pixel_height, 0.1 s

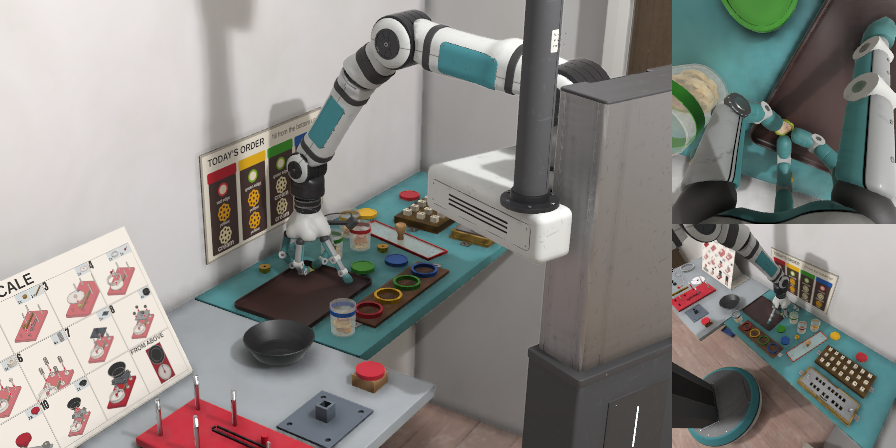R -68 964 1976, 0 100 0, -84 0 -54, 17, tips 0 -16 132, 108 -35 133, 10 13 132, -10 13 133, -109 -35 133. Base. Camera 971, 0 40 92, 100 1 0

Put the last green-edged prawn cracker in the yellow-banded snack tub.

R308269007500500500497t500501499i499500500m499499499r501499499l502501502
